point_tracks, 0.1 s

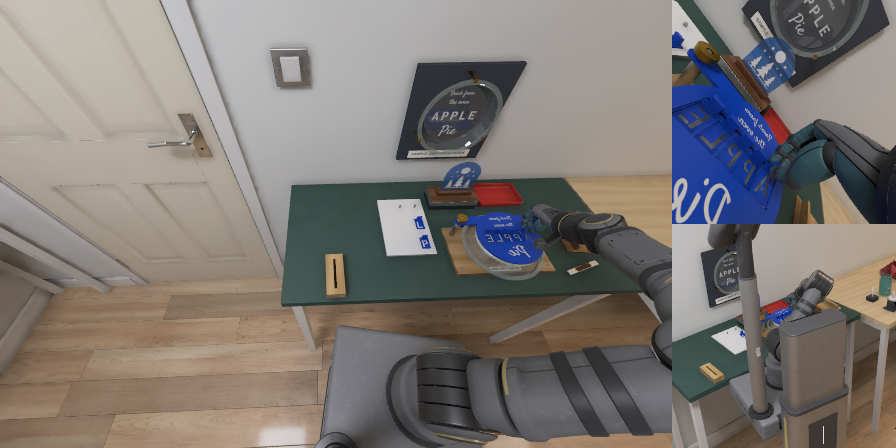R 523 7 690, 16 44 88, 0 -89 45, 0, tips 12 31 104, 20 43 105, 5 45 105. Base. Camera 1461, 0 -60 -80
0: (553.1, 203.3, 0.584)
1: (528.0, 229.1, 0.685)
2: (525.5, 222.4, 0.695)
3: (0.012, 0.031, 0.104)
4: (0.020, 0.043, 0.105)
5: (0.005, 0.045, 0.105)
base: (0.000, 0.000, 0.000)

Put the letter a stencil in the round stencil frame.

0: (556.0, 200.7, 0.592)
1: (527.3, 229.8, 0.689)
2: (524.5, 223.6, 0.700)
3: (0.013, 0.039, 0.101)
4: (0.019, 0.039, 0.103)
5: (0.005, 0.042, 0.103)
